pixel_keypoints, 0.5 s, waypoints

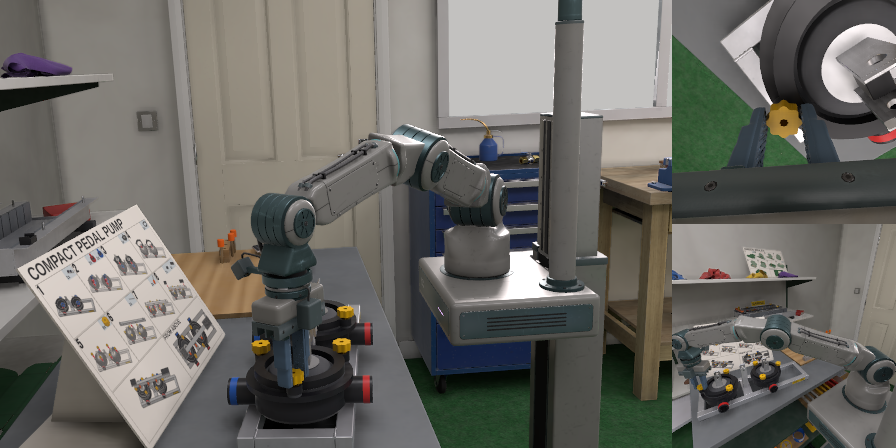R -61 212 998, 4 97 22, 54 -21 82, 28. Base. Camera 1399, -4 -97 -22

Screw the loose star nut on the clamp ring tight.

R453602498451722518464720481 B500500500
